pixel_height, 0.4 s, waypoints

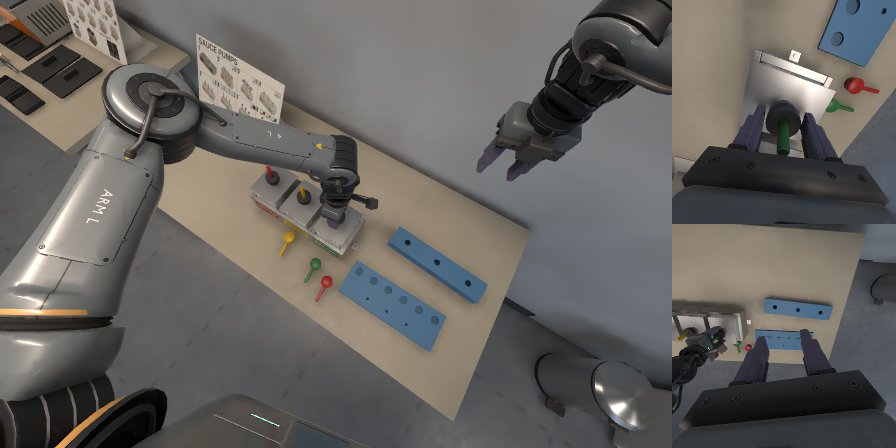R 304 408 273, 0 100 1, 94 0 -34, 46. L 5 698 297, 0 100 0, -43 0 -90, 51. Base. Head 19 69. Camera 867, 0 93 36, 100 0 0

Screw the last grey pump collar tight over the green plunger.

R497167459 L337216169500398500500 B500500500 E500499
